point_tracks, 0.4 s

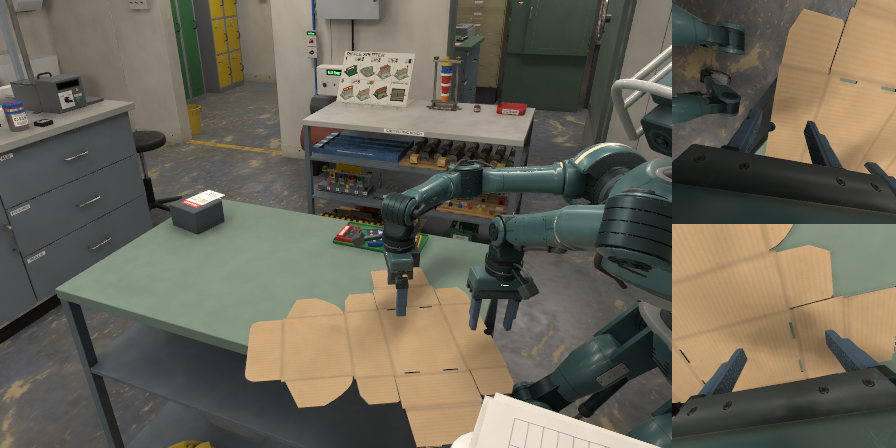R 134 156 1123, 2 89 45, -5 -45 89, 110. L 312 200 1023, -5 90 44, -100 -2 -6, 60. Base. Camera 706, -3 -89 -45
0: (397.2, 246.1, 1.069)
1: (400.3, 311.0, 1.065)
2: (390.9, 277.2, 1.181)
10: (500.6, 271.2, 0.971)
11: (470.0, 321.8, 1.021)
12: (508.7, 322.3, 1.026)
base: (0.000, 0.000, 0.000)

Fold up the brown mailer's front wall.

0: (397.4, 246.0, 1.069)
1: (400.4, 310.9, 1.065)
2: (391.0, 277.1, 1.181)
10: (500.7, 271.2, 0.971)
11: (470.1, 321.8, 1.021)
12: (508.8, 322.3, 1.025)
base: (0.002, -0.008, 0.011)
